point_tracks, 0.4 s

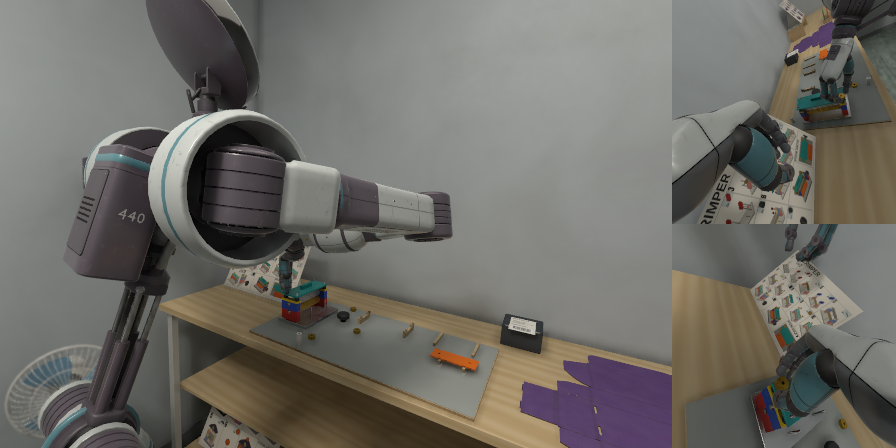R -182 229 1244, -4 98 17, -20 -18 96, 25, tips 22 35 153, 34 80 154, 9 80 154. L -355 46 1451, -4 99 14, -100 -4 5, 20, tips 21 -38 153, 30 -79 155, 6 -78 154. Camera 550, 4 -99 -14
0: (285.9, 253.7, 1.223)
1: (285.6, 287.7, 1.222)
2: (284.9, 283.4, 1.265)
3: (0.022, 0.035, 0.153)
4: (0.034, 0.080, 0.154)
5: (0.009, 0.080, 0.154)
10: (252.0, 205.8, 1.434)
11: (247.2, 233.6, 1.452)
12: (256.6, 234.1, 1.450)
13: (0.021, -0.038, 0.153)
14: (0.030, -0.079, 0.155)
15: (0.006, -0.078, 0.154)

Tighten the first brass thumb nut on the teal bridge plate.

0: (285.9, 253.6, 1.225)
1: (285.5, 287.2, 1.227)
2: (284.8, 283.8, 1.262)
3: (0.022, 0.039, 0.153)
4: (0.034, 0.079, 0.154)
5: (0.009, 0.074, 0.154)
13: (0.022, -0.038, 0.153)
